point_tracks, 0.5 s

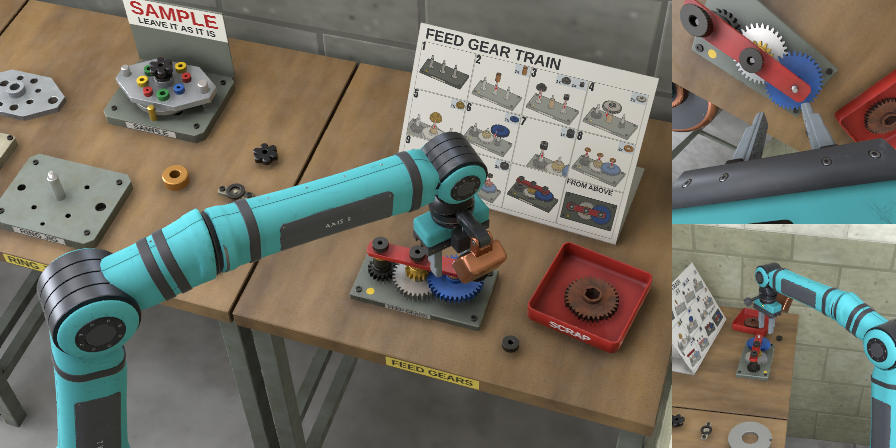R 185 60 1804, 8 63 77, 88 -40 25, 44. Camera 1565, -8 -64 -77
0: (450.4, 212.5, 1.712)
1: (433.0, 268.4, 1.796)
2: (467.1, 252.0, 1.812)

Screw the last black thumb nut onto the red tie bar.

0: (506.4, 255.1, 1.675)
1: (505.3, 318.8, 1.746)
2: (502.6, 285.5, 1.787)
